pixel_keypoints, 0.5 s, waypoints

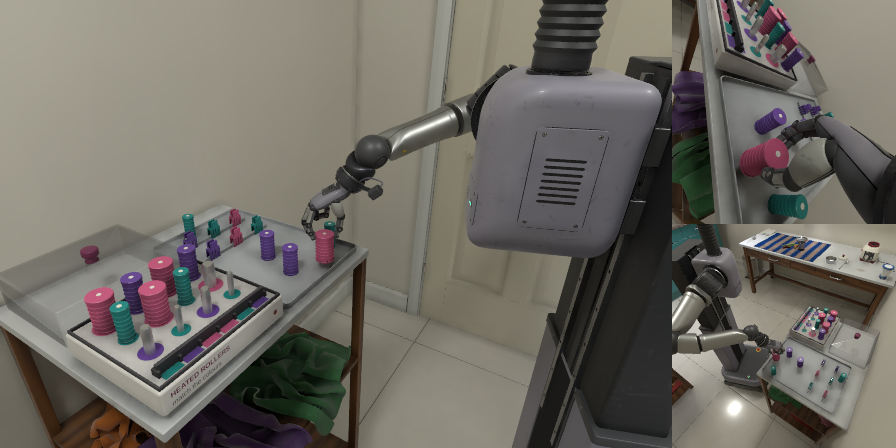R -24 20 936, -1 89 45, -100 2 -6, 35, tips 12 16 104, 20 64 105, 5 63 105, -8 34 50. Base. Camera 521, 1 -89 -45

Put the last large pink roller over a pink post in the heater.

R447398409459484415439486414t501517497i499490499m500492498r500501497 B500500500
